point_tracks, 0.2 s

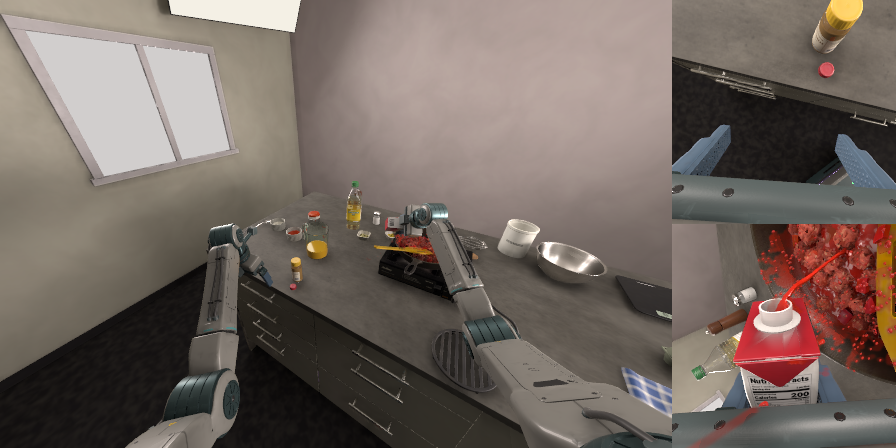R 259 8 906, -22 19 96, -9 97 -21, 45. L -275 181 762, 12 68 72, 92 21 -34, 110. Camera 670, 0 -86 -51
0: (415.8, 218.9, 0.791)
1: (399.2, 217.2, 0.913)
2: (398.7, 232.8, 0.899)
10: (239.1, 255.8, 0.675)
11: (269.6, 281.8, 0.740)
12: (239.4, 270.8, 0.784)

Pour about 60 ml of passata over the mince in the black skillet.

0: (414.6, 218.2, 0.788)
1: (399.1, 217.6, 0.910)
2: (399.2, 231.9, 0.897)
10: (239.0, 255.8, 0.675)
11: (269.6, 281.9, 0.739)
12: (239.3, 270.8, 0.784)
